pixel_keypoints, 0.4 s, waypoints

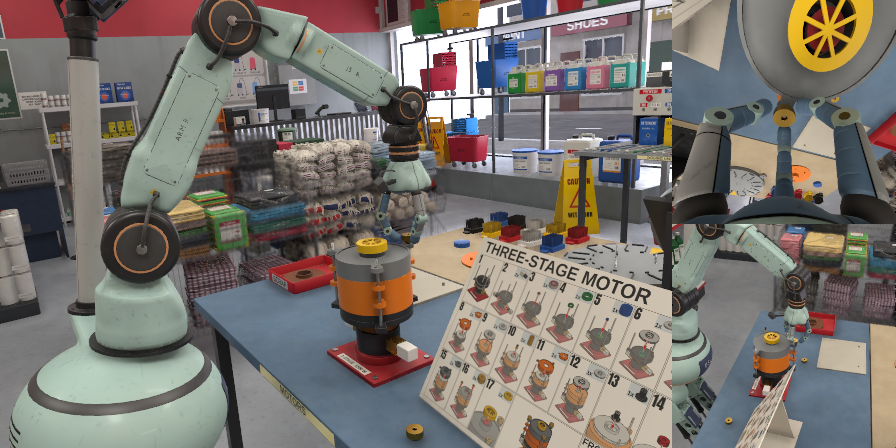R 144 20 1067, 8 97 24, -38 -19 91, 32, tips 0 -24 147, 21 12 147, -21 13 146. Base. Camera 1327, -8 -97 -24

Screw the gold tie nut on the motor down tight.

R568425500581512517560513483t500505500i495497500m503498500 B499500500
